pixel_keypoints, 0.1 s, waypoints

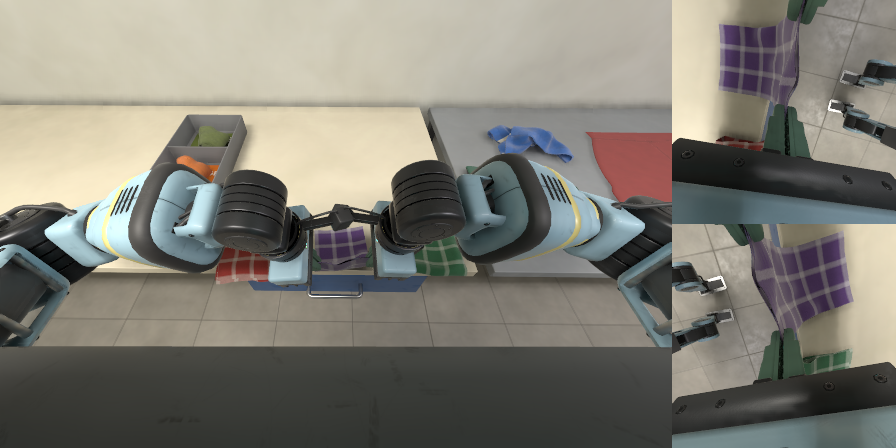R 68 66 457, -15 43 89, -1 -90 43, 2. L -40 72 450, 24 40 88, 1 91 -42, 2. Base. Head 0 54. Camera 1351, 0 -59 -81

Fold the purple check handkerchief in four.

R559512497536557500535545495 L450521496477563499478549494 B501500500 E500496
